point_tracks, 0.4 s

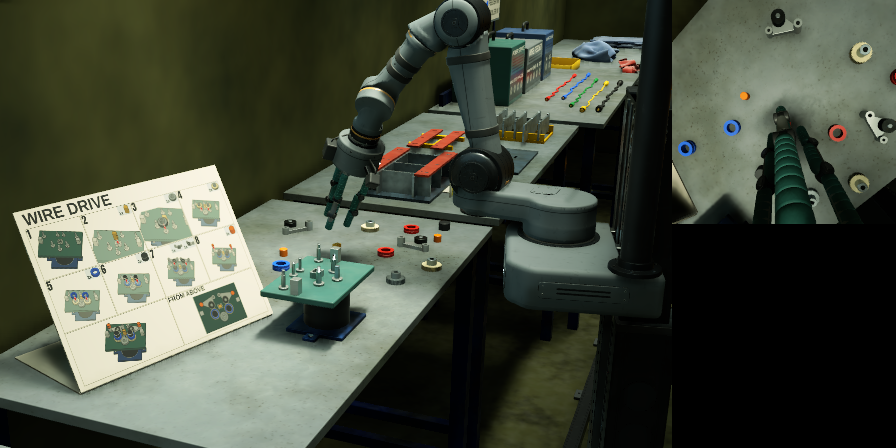R -1 -13 2024, -28 80 53, 42 -40 82, 41. Base. Camera 699, 1 -95 -31
0: (350.6, 171.2, 1.960)
1: (328.6, 222.6, 1.999)
2: (340.5, 211.6, 2.049)
base: (0.000, 0.000, 0.000)

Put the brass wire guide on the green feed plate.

0: (349.0, 180.9, 1.961)
1: (328.7, 231.9, 2.005)
2: (339.2, 218.8, 2.054)
